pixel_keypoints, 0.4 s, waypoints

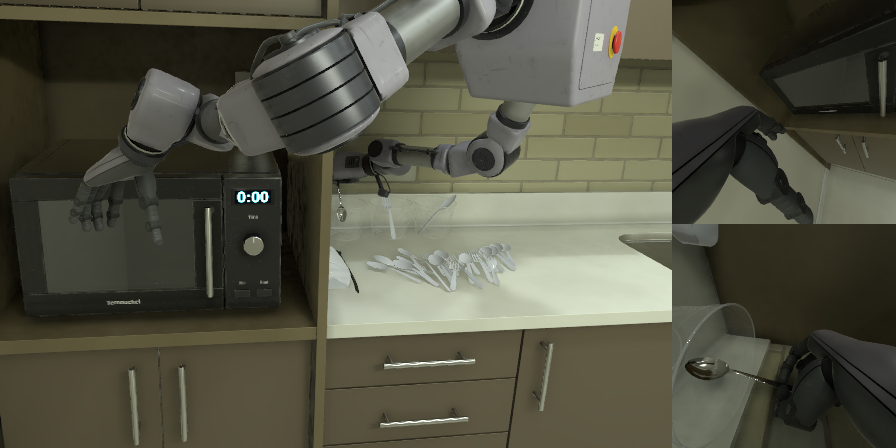R 0 -122 1795, -27 23 93, -96 -14 -25, 0, tips 16 35 108, 21 51 110, 5 44 66, -12 42 58, -27 39 53. L -305 8 936, -4 95 30, 82 20 -54, 96, tips 15 12 123, 26 -105 124, 5 -106 125, -16 -106 122, -40 -102 103. Base. Camera 574, 4 -95 -30

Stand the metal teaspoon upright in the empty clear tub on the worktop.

R509431509501450508495449508t502504498i500496497m500501500r500499501l500500500 L289387500 B500500500
